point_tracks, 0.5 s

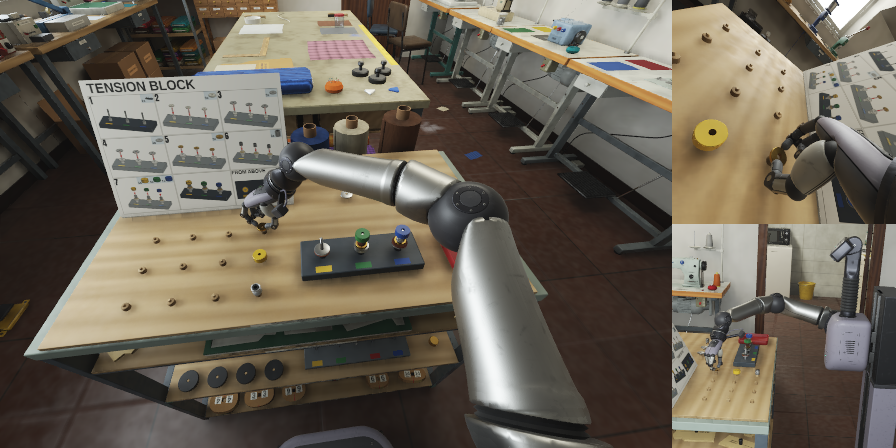R -170 7 602, -3 76 65, -96 -21 20, 10, tips 14 23 91, 15 54 92, 5 38 53, -8 35 47. Base. Head -7 47. Camera 471, 0 -68 -73
0: (251.7, 181.2, 0.523)
1: (267.0, 227.5, 0.599)
2: (255.3, 224.7, 0.605)
3: (0.014, 0.023, 0.091)
4: (0.015, 0.054, 0.092)
5: (0.005, 0.038, 0.053)
6: (-0.008, 0.035, 0.047)
base: (0.000, 0.000, 0.000)
head: (-0.119, 0.819)

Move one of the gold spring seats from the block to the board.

0: (252.3, 183.4, 0.527)
1: (265.4, 228.6, 0.603)
2: (257.6, 226.7, 0.607)
3: (0.014, 0.029, 0.088)
4: (0.016, 0.047, 0.089)
6: (-0.008, 0.036, 0.047)
